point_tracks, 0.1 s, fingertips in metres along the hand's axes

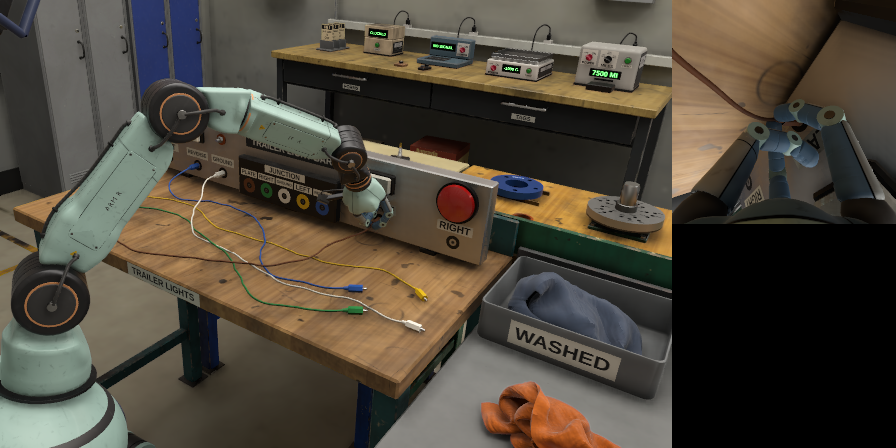R 88 -1 1384, 27 59 76, 50 -76 42, 18, tips 0 27 101, 8 -8 136, -9 -8 136. Base. Camera 1485, 4 -91 -42
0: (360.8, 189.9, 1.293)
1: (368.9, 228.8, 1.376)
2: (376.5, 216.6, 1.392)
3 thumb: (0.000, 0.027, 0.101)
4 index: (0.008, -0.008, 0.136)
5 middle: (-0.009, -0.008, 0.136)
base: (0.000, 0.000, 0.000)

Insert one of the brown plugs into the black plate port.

0: (362.8, 189.7, 1.303)
1: (372.3, 226.0, 1.389)
2: (377.0, 218.3, 1.399)
4 index: (0.008, 0.002, 0.140)
5 middle: (-0.006, 0.003, 0.140)
base: (0.000, 0.000, 0.001)
